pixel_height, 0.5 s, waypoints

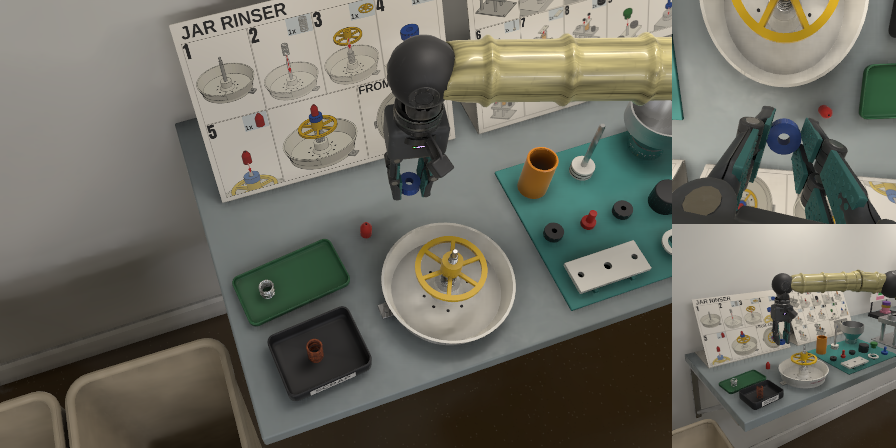R 83 855 576, -1 100 1, -99 -1 -11, 30. Camera 975, -3 86 50, 100 3 0

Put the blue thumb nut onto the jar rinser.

R434197160499459499494
